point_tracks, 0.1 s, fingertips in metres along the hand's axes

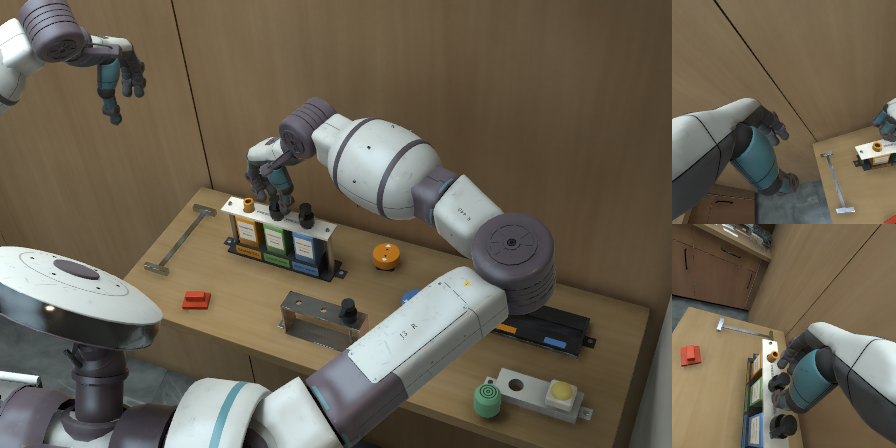R -118 -51 1723, 7 73 68, -63 -50 60, 39, tips 21 28 154, 34 87 154, 9 87 154. L -391 -227 1633, 7 73 68, -20 68 -70, 64, tips 21 -16 153, 34 -100 155, 9 -100 155. Camera 1301, -7 -73 -68
0: (267.0, 148.7, 1.641)
1: (283.3, 204.4, 1.705)
2: (265.6, 189.7, 1.740)
3 thumb: (0.021, 0.028, 0.154)
4 index: (0.034, 0.087, 0.154)
5 middle: (0.009, 0.087, 0.154)
10: (106.9, 44.0, 1.551)
11: (114.5, 113.7, 1.604)
12: (131.1, 87.1, 1.663)
13 thumb: (0.021, -0.016, 0.153)
14 index: (0.034, -0.100, 0.155)
15 middle: (0.009, -0.100, 0.155)

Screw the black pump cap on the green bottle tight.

0: (267.0, 148.7, 1.641)
1: (282.1, 203.5, 1.707)
2: (266.7, 190.7, 1.738)
3 thumb: (0.021, 0.034, 0.153)
4 index: (0.034, 0.084, 0.154)
5 middle: (0.009, 0.083, 0.154)
10: (107.0, 44.0, 1.551)
11: (114.5, 113.8, 1.604)
12: (131.2, 87.0, 1.663)
13 thumb: (0.021, -0.015, 0.153)
